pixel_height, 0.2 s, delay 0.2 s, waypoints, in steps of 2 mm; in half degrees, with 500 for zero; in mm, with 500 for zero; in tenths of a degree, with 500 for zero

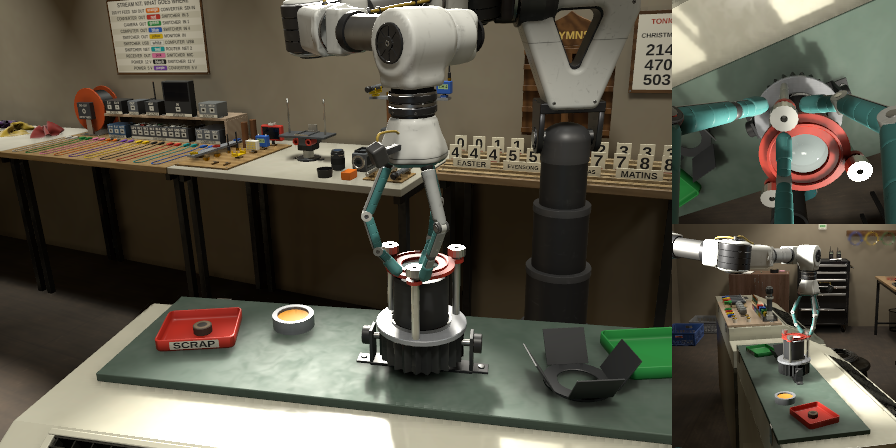R 89 327 776, 0 100 0, -39 0 92, 32, tips 0 -23 199, 20 11 199, -19 11 199. Base. Camera 1364, -2 32 95, 100 5 0

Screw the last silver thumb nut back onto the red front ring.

R414266519500509500488t500508500i493497500m506497500 B500499500
